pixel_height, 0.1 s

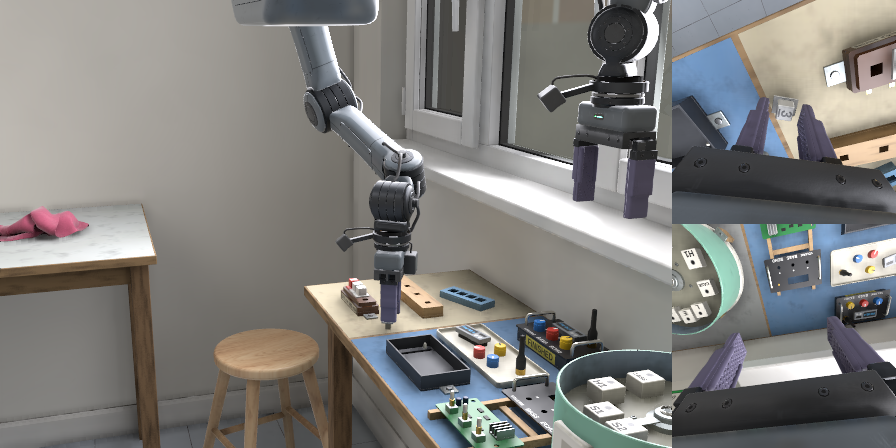R 351 209 951, 0 100 0, -31 0 95, 94. L 100 499 1313, 0 100 0, 22 0 97, 35. Base. Camera 534, 0 25 97, 100 0 0

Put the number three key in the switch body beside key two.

R608199325 L389311033500500500500 B500500500
